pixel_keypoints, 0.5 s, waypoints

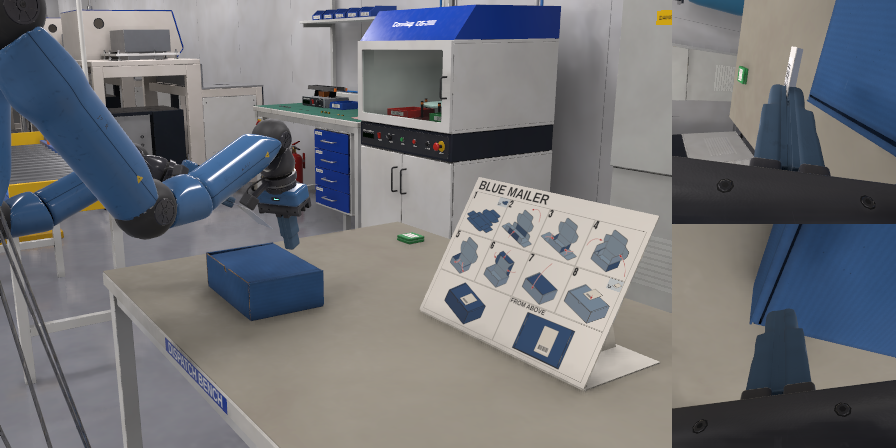R -90 35 1477, 14 88 45, -87 -10 48, 0. L -239 -51 1614, 87 37 33, -38 92 -4, 0. Base. Camera 1342, -1 -97 -24

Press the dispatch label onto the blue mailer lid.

R445445500460525499450523501 L342433500391469500394460500 B493493545
